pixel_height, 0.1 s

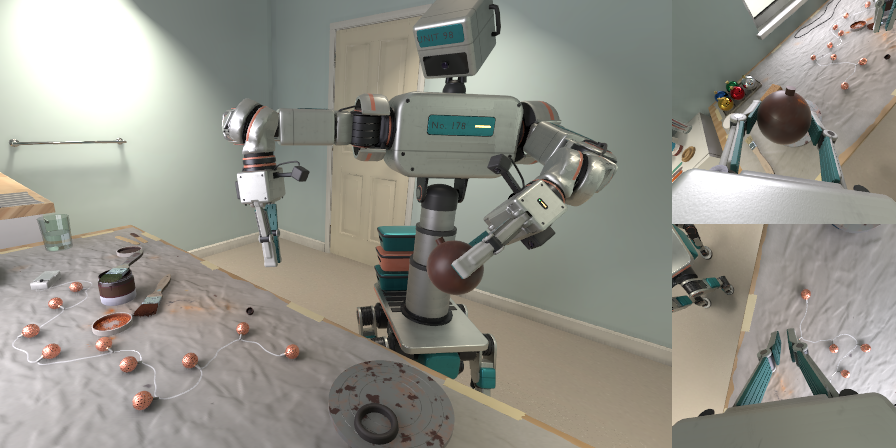R -123 268 654, 12 99 -7, -16 -5 -99, 13. L 180 201 461, -79 49 -37, -5 54 84, 77. Camera 443, 1 28 96, 100 -3 0

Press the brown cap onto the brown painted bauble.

R269259163497483507503 L452268243500500500490
